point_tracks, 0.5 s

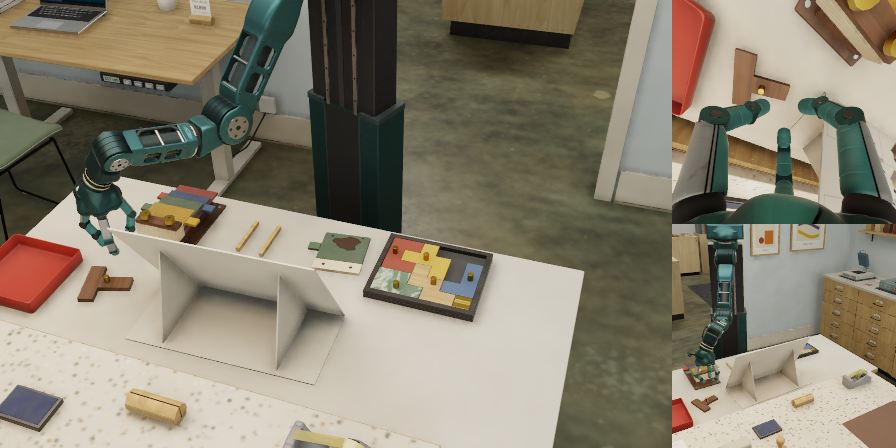R -482 38 1650, 11 81 58, 96 7 -28, 39, tips 0 -28 152, 24 14 152, -24 14 152. Base. Camera 1995, -4 -78 -62
0: (96.9, 194.8, 1.580)
1: (101.3, 239.5, 1.658)
2: (125.1, 241.6, 1.641)
3: (0.000, -0.028, 0.152)
4: (0.024, 0.014, 0.152)
5: (-0.024, 0.014, 0.152)
base: (0.000, 0.000, 0.000)

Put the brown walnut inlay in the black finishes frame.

0: (87.8, 220.3, 1.595)
1: (88.1, 262.7, 1.673)
2: (114.0, 263.9, 1.666)
4: (0.025, 0.014, 0.152)
5: (-0.025, 0.014, 0.152)
